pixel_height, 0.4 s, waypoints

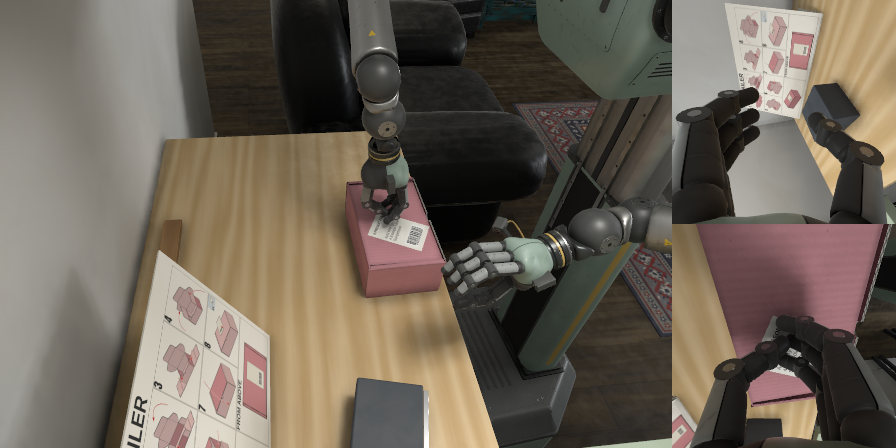R 125 736 759, 11 99 2, 98 -11 18, 0, tips 0 -3 142, 23 2 144, 0 9 148, -23 -1 144. L 219 645 488, -91 30 -29, 30 95 3, 50, tips 0 35 145, 23 -33 147, 0 -33 147, -23 -34 147. Base. Camera 852, 2 72 70, 100 -3 0

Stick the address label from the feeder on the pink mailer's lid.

R386211112500500500500t500501499i500502501m500494497r500502502 L459290206500500500505t500502500i500499500m500499500r500498500 B500500500
